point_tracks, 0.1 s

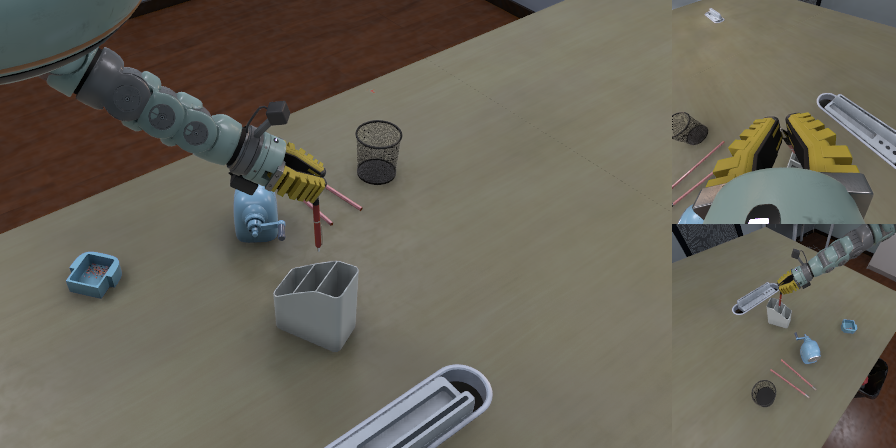R -31 -61 1039, 85 36 38, 5 65 -75, 5. Camera 946, 1 -73 -69
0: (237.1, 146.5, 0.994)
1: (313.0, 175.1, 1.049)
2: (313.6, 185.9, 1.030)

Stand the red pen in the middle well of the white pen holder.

0: (239.2, 152.1, 0.996)
1: (314.7, 181.9, 1.048)
2: (315.1, 190.6, 1.033)
